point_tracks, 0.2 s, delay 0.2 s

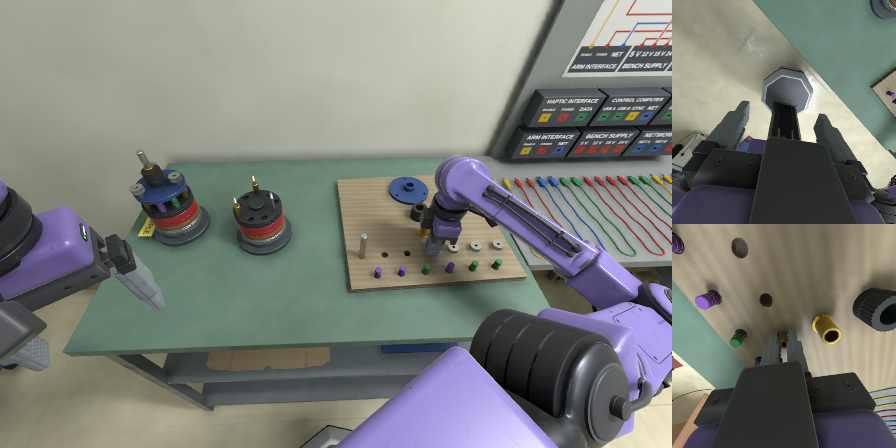R 228 55 691, 0 66 75, 14 -74 65, 13. L -239 98 293, 0 66 75, 82 -42 37, 94. Base. Head -34 49. Camera 591, 0 -66 -75
0: (446.1, 211.1, 0.601)
1: (432.2, 251.9, 0.680)
2: (431.1, 240.8, 0.702)
10: (-8.6, 250.0, 0.203)
11: (156.7, 291.7, 0.315)
12: (27.7, 354.5, 0.272)
base: (0.000, 0.000, 0.000)
head: (-0.600, 0.848)

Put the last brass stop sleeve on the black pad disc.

0: (427.4, 193.3, 0.573)
1: (415.2, 236.9, 0.654)
2: (414.7, 227.9, 0.672)
10: (-9.3, 250.2, 0.203)
11: (156.3, 291.8, 0.315)
12: (27.2, 354.7, 0.272)
